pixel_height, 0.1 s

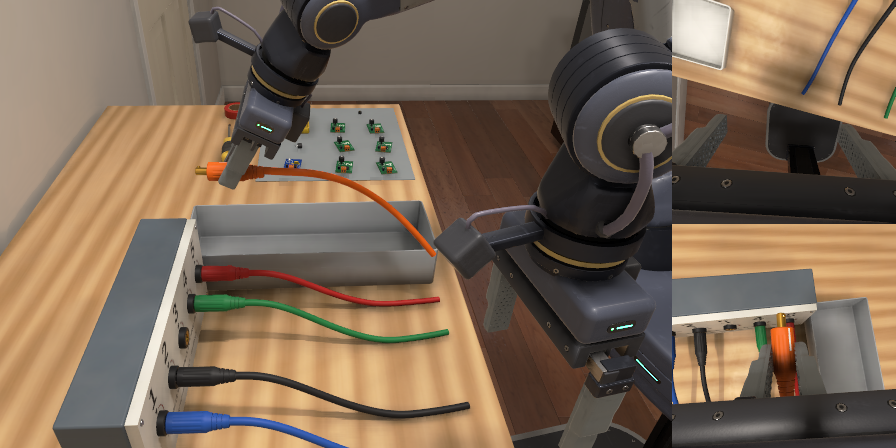R -116 324 562, -47 88 11, 0 -13 99, 21. L 160 345 288, 0 100 0, -24 0 97, 110. Camera 591, 1 58 81, 100 -1 0

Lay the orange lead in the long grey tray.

R232140278487503500479 L532370246500500500500
